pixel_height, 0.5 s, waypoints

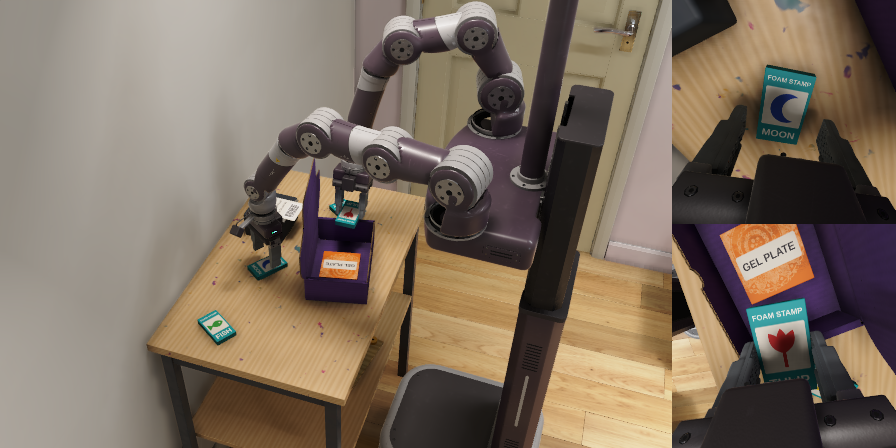R 25 1285 1564, -7 98 -19, -94 0 33, 52. L -193 1350 1471, 0 100 0, 59 0 -81, 73. Base. Camera 1403, -1 65 76, 100 1 0

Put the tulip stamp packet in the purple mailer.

R341249062499477499498 L266252053 B500500500
